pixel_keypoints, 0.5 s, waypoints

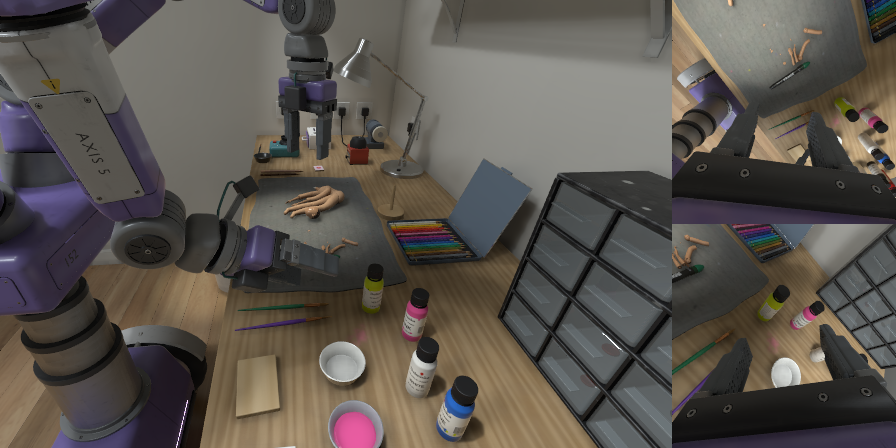R -38 71 492, 74 30 60, 67 -28 -69, 81. L -55 -146 623, -4 86 51, 86 30 -42, 58. Camera 464, 4 -86 -51

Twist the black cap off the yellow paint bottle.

R428582620482563597513594593 L479292493486402475472384512
